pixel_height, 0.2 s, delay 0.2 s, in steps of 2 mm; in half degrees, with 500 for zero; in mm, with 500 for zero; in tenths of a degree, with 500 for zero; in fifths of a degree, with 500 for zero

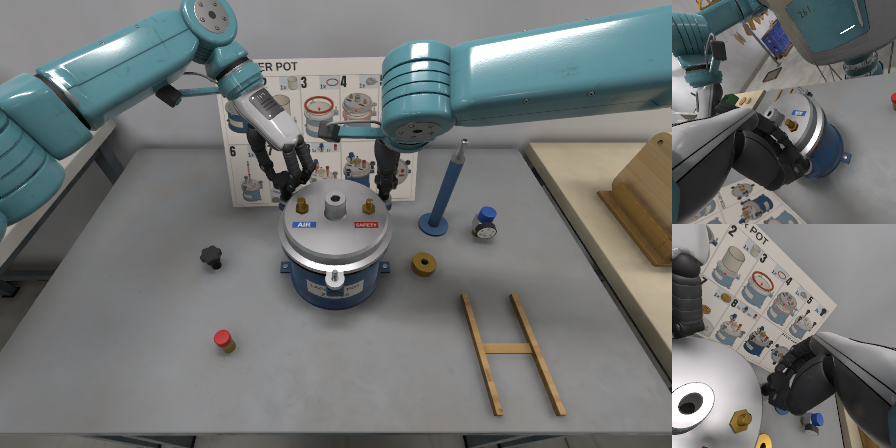R 81 335 380, 0 100 0, 20 0 98, 26, tips 12 26 124, 23 66 125, 5 68 125. L -86 335 380, 1 100 0, -85 1 52, 26, tips 19 -26 124, 23 -68 126, 3 -66 125. Base. Head 0 50. Camera 1279, 0 77 64, 100 0 0

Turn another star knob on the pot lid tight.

R385176472500481500485t510539482i497476490m500486495 L282177471500481501485t498462483i498527490m501513494 B500500500
